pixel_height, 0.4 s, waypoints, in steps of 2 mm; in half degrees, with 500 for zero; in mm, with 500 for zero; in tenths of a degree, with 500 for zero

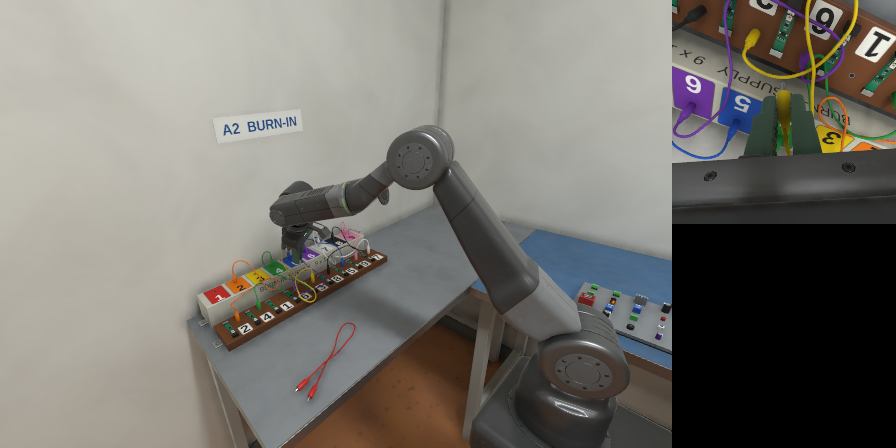R -151 456 829, -15 95 28, -40 20 -90, 11. Base. Camera 1406, -3 39 92, 100 7 0

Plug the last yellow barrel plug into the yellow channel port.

R262249487507509541489 B500500500
